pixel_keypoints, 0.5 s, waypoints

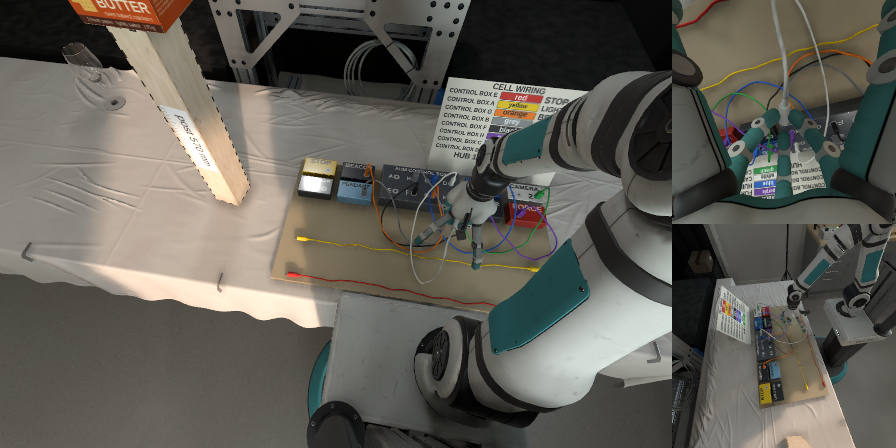R 303 -2 769, 2 45 89, -15 -88 45, 97, tips 0 -118 127, 112 -37 129, 8 10 148, -23 31 147, -10 -6 148. Base. Camera 870, 0 -47 -88

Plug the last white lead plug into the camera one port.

R574424546578485552550447528t500500500i500500500m490490492r500500501l511507493 B500500500
